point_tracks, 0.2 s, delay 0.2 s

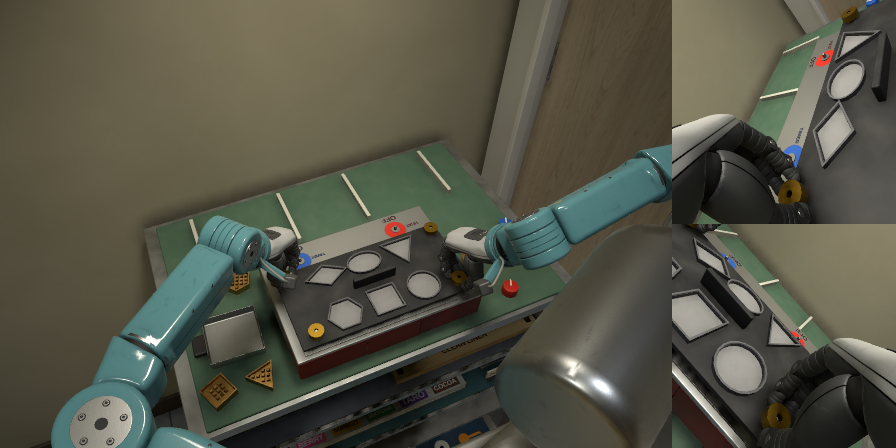R 213 92 928, 3 68 73, -50 -62 60, 18, tips 15 30 124, 24 63 125, 6 62 125. L -92 91 940, 4 68 73, -30 70 -64, 17, tips 16 -30 124, 24 -63 125, 6 -62 125. Base. Camera 1683, -3 -68 -73
0: (468.6, 230.0, 0.840)
1: (465.2, 283.9, 0.916)
2: (451.3, 269.1, 0.939)
3: (0.015, 0.030, 0.124)
4: (0.024, 0.063, 0.125)
5: (0.006, 0.062, 0.125)
10: (274.4, 228.9, 0.852)
11: (278.5, 283.3, 0.928)
12: (286.3, 267.0, 0.952)
13: (0.016, -0.030, 0.124)
14: (0.024, -0.063, 0.125)
15: (0.006, -0.062, 0.125)
base: (0.000, 0.000, 0.000)

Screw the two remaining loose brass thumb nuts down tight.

0: (467.8, 229.6, 0.840)
1: (456.7, 281.2, 0.921)
2: (458.3, 271.1, 0.935)
3: (0.017, 0.048, 0.118)
4: (0.023, 0.054, 0.122)
5: (0.005, 0.053, 0.121)
10: (274.8, 228.4, 0.853)
11: (276.6, 276.9, 0.938)
12: (288.5, 272.1, 0.944)
13: (0.016, -0.048, 0.118)
14: (0.022, -0.055, 0.122)
15: (0.006, -0.054, 0.122)
